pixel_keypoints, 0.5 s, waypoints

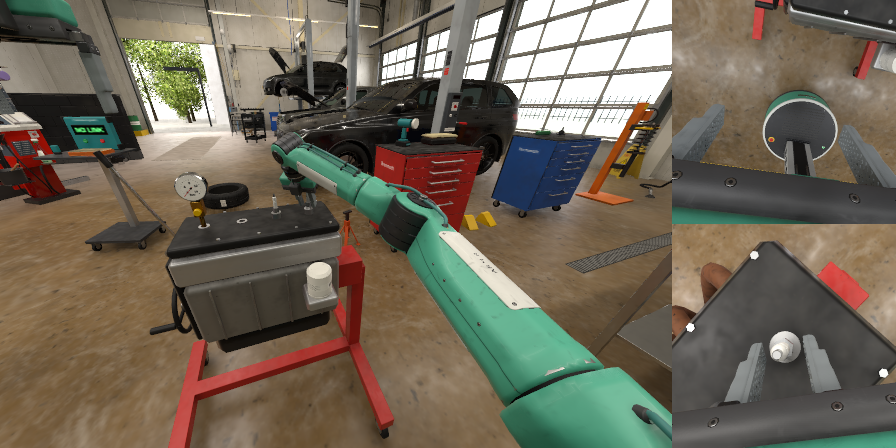R -97 -74 765, 14 61 78, 94 16 -29, 37. L -401 -171 321, 0 88 47, 95 -15 28, 110. Camera 337, 0 -88 -47

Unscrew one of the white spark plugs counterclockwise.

R457426510468466498473468507 L162151499276321499159321499
